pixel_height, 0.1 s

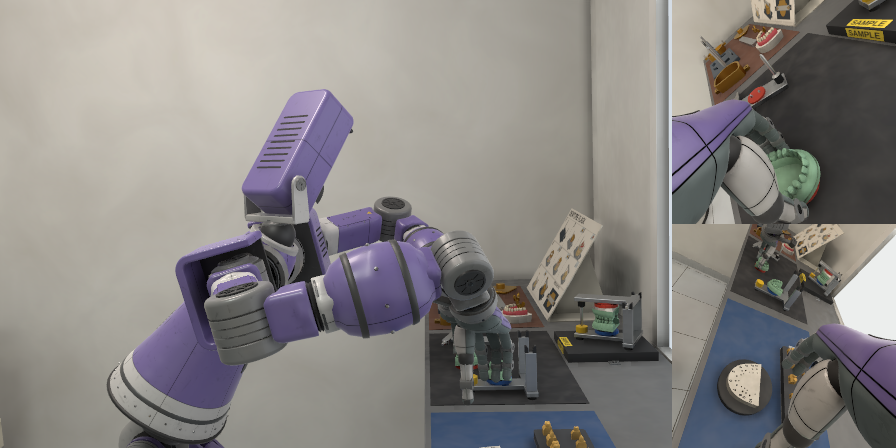R 186 376 1040, 0 100 0, 47 0 88, 85, tips 15 -3 125, 21 97 125, 4 97 125, -13 97 121. L 270 532 1661, 0 100 0, -31 0 -95, 57, tips 15 -11 124, 21 -81 125, 4 -86 125, -12 -78 122. Base. Camera 558, -1 12 99, 100 6 0

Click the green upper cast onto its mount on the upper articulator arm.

R478382182t500500500i500501500m500500500r500500500 L465352030500500500485t503460490i499526495m500515498r500501500 B500500500
